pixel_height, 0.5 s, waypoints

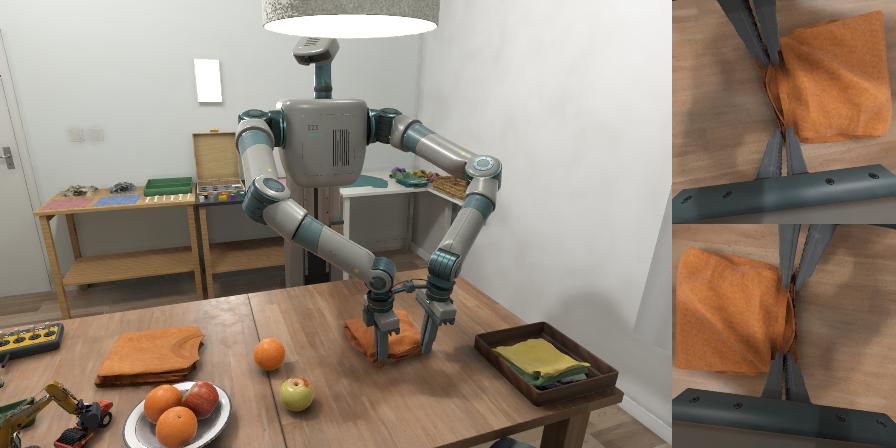R 125 692 943, 6 99 11, 30 8 -95, 6. L 252 693 988, -11 99 5, -29 -8 95, 8. Base. Camera 712, 0 32 95, 100 0 0

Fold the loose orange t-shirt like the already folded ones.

R381354028504500502538 L426344029504500500536 B500500500
